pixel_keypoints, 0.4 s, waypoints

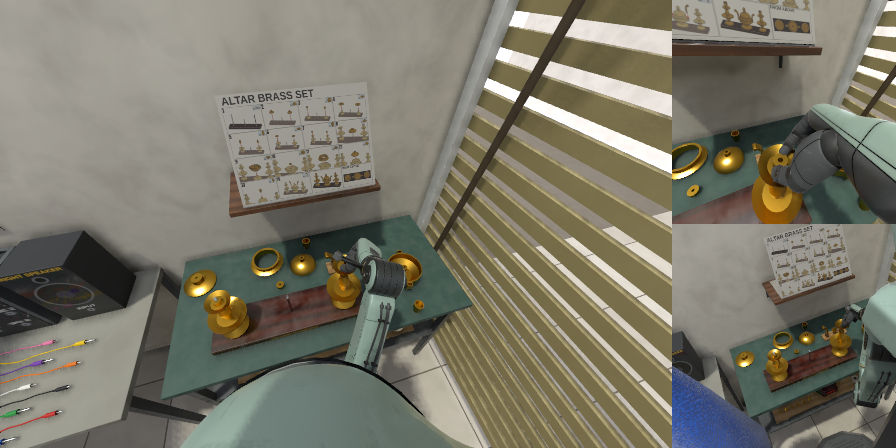R 32 122 748, -46 45 77, 42 -66 63, 9, tips 19 37 148, 21 76 150, 8 54 76, -13 52 68. Base. Head -12 46. Camera 902, 0 -69 -72

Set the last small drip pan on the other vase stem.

R530539511507563513510555505t502516495i502485495m500500500r500499501 B500500500
